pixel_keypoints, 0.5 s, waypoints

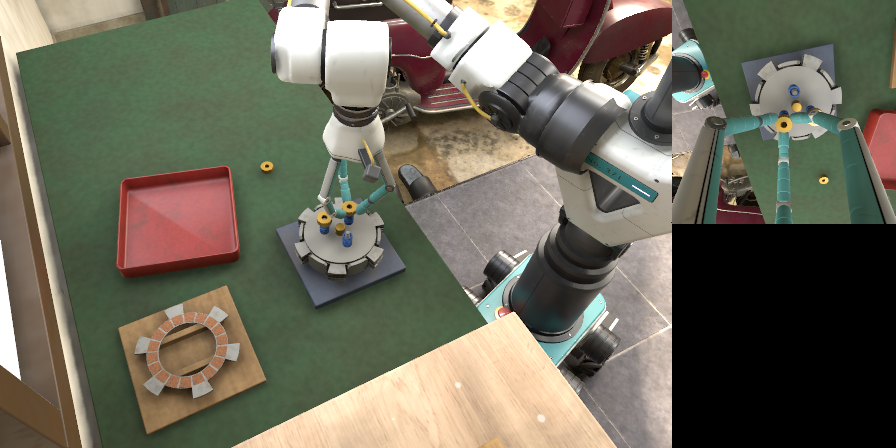R 22 -28 866, -2 59 81, -97 -22 14, 18, tips 0 -15 199, 13 8 199, -14 7 199. Camera 787, 2 -59 -81

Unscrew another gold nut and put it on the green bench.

R516395497517465506508478487t500517494i478483489m524489490
